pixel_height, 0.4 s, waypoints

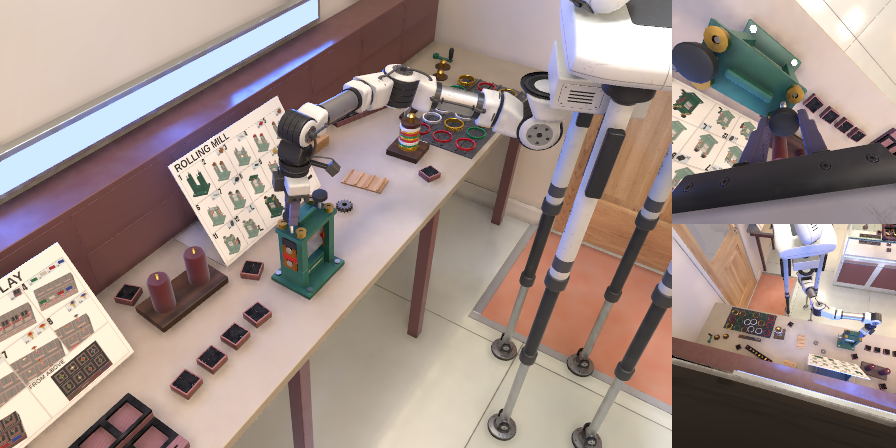R -101 875 1027, -10 99 -4, 26 -1 -97, 36. Base. Camera 1110, 0 66 75, 100 0 0

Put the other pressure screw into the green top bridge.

R291216228500500500464 B500500500
